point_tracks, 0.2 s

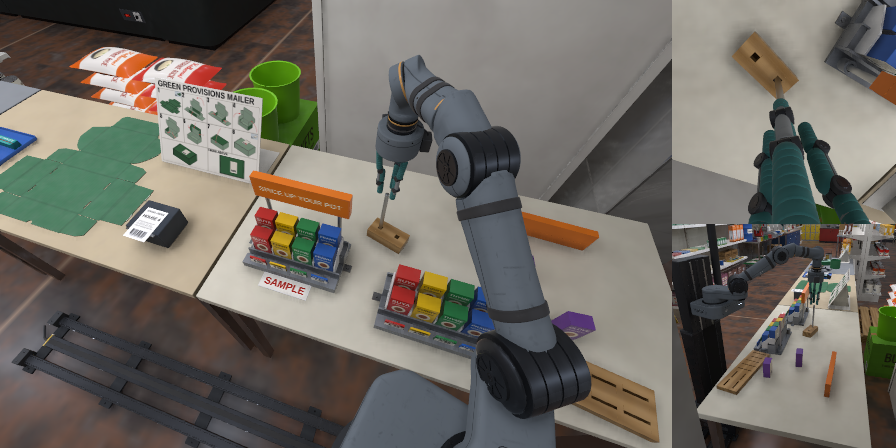R 142 -94 810, 0 59 81, -60 65 -47, 29. Base. Camera 817, 0 -59 -81
0: (394.7, 153.4, 0.713)
1: (392.3, 182.8, 0.822)
2: (383.0, 193.6, 0.799)
base: (0.000, 0.000, 0.000)

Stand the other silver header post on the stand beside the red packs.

0: (395.1, 153.4, 0.712)
1: (392.6, 182.6, 0.821)
2: (383.3, 193.5, 0.798)
